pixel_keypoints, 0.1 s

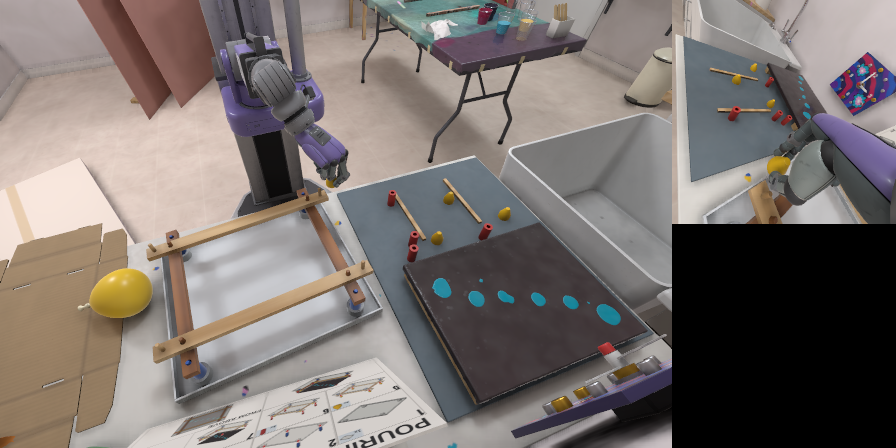R -9 -107 729, 4 65 76, 85 38 -36, 19, tips 15 29 122, 24 61 123, 6 63 123, -8 28 65, -17 31 57. Base. Camera 639, -3 -64 -76

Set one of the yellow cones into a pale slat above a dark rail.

R471366492471431489480435498t502518494i499492498m499491496r500500499l500500500 B500500500
